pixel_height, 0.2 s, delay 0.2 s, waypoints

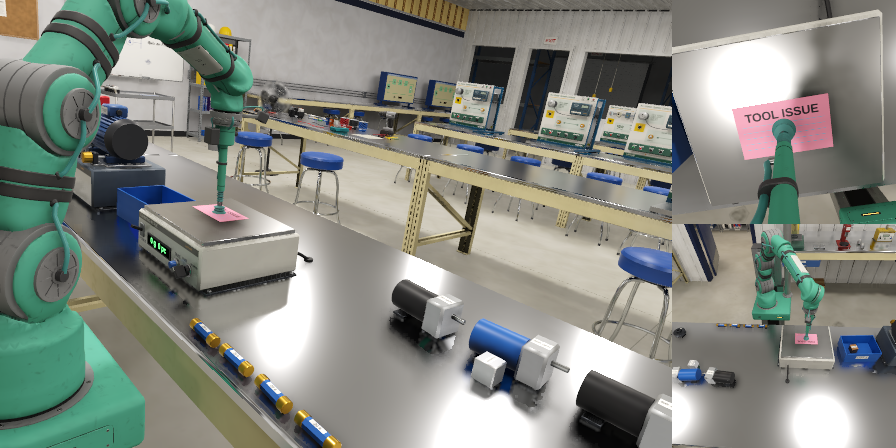R -232 337 1112, 0 100 0, 69 0 -73, 0. Camera 459, 4 28 96, 99 -13 0

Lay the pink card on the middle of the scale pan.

R218215113501500500500
